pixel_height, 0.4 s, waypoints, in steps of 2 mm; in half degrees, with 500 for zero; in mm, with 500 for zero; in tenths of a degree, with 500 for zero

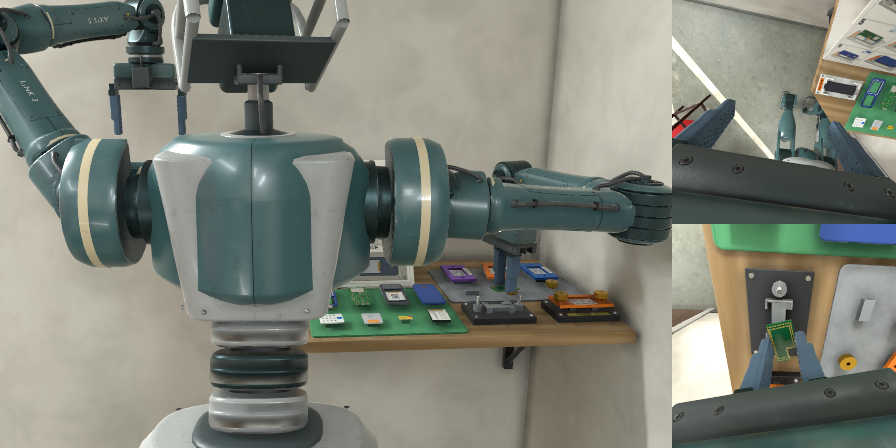R 333 395 1154, 0 100 1, -35 -1 94, 27. L -356 105 1205, 0 100 0, 100 0 4, 110. Base. Camera 1312, 0 23 97, 100 -1 0

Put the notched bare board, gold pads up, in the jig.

R500283458500530500491 L149128603 B500500500
